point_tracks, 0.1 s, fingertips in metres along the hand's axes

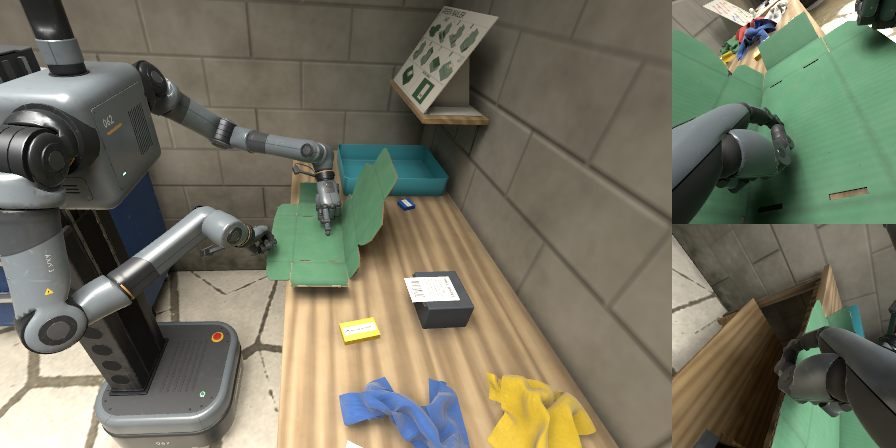R -196 97 973, 43 72 54, -2 -59 81, 0, tips 35 78 94, 30 110 121, 6 40 65, -13 38 59. L -36 -8 1112, -5 84 55, -35 -53 77, 0, tips 36 -77 94, 30 -112 120, 6 -40 65, -13 -38 59. Base. Camera 662, 5 -80 -59
0: (244.3, 226.9, 0.908)
1: (267.5, 258.5, 0.965)
2: (268.4, 253.9, 0.981)
3 thumb: (0.035, 0.078, 0.094)
4 index: (0.030, 0.110, 0.121)
5 middle: (0.006, 0.040, 0.065)
6 ring: (-0.013, 0.038, 0.059)
10: (325.2, 188.7, 1.047)
11: (323.1, 219.1, 1.120)
12: (325.1, 222.3, 1.105)
13 thumb: (0.036, -0.077, 0.094)
14 index: (0.030, -0.112, 0.120)
15 middle: (0.006, -0.040, 0.065)
16 ring: (-0.013, -0.038, 0.059)
base: (0.000, 0.000, 0.000)

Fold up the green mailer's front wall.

0: (245.6, 227.2, 0.908)
1: (268.5, 258.9, 0.966)
2: (269.4, 254.3, 0.982)
4 index: (0.029, 0.110, 0.121)
10: (325.4, 192.6, 1.049)
11: (322.8, 221.7, 1.126)
12: (324.8, 225.1, 1.111)
14 index: (0.029, -0.106, 0.122)
base: (0.000, 0.000, -0.001)
